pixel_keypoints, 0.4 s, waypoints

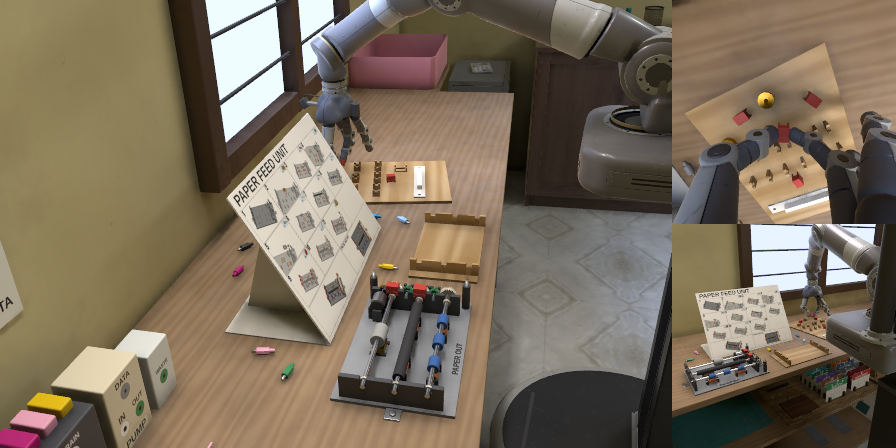R 9 -170 1666, 7 87 49, 54 -44 72, 11, tips 0 -19 175, 30 106 171, 0 15 178, -30 100 174. Base. Camera 686, -6 -88 -46

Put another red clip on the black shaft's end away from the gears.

R508331472508401476513397471t500509497i500496502m500486494r500496501 B500500500
